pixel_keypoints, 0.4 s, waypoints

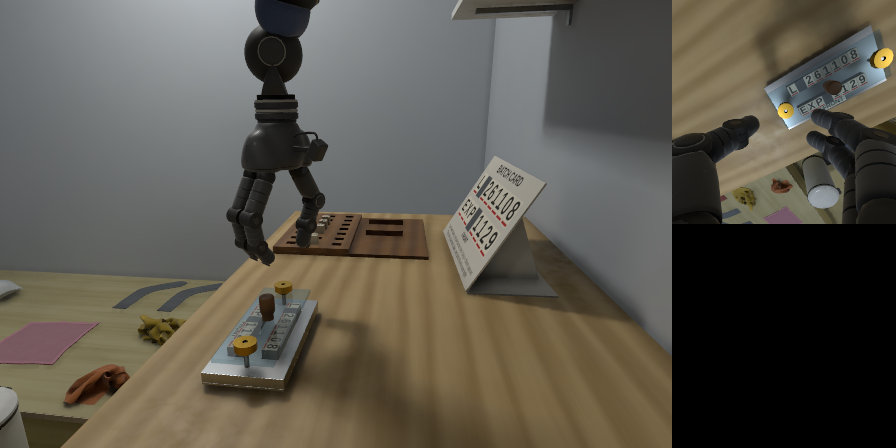R -80 27 644, 1 96 28, -67 21 -71, 61, tips 0 -42 176, 15 42 178, -15 40 178. Base. Camera 1122, -1 -96 -27

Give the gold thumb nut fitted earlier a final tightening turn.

R442375488464490486426505490t500499500i500498501m500501500 B500500500
